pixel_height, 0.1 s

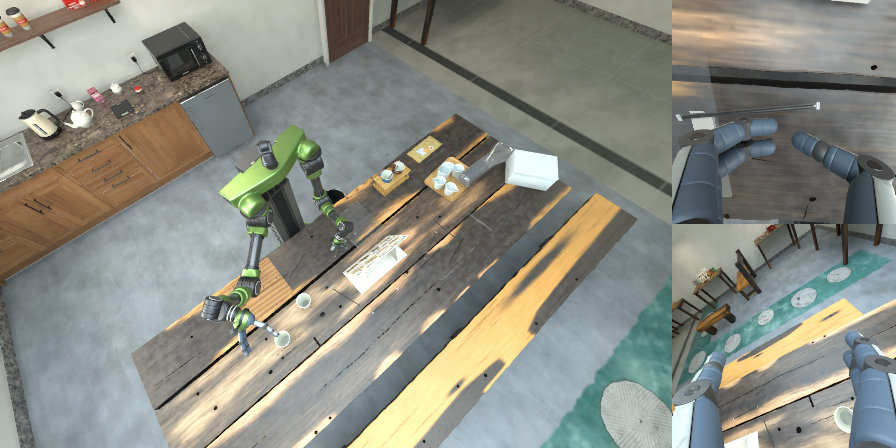R -372 1179 91, 54 51 -66, -84 37 -40, 126, tips 0 -75 146, 12 74 147, -12 74 147. L -91 1780 739, 0 100 1, -79 1 -62, 14, tips 0 16 129, 12 -15 131, -12 -15 131. Base. Camera 1850, -6 89 46, 100 6 0

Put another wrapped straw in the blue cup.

R260340675500500500500t500500500i500500500m500500500 L338246071500500500501t500500500i500500499m500500500 B492528447
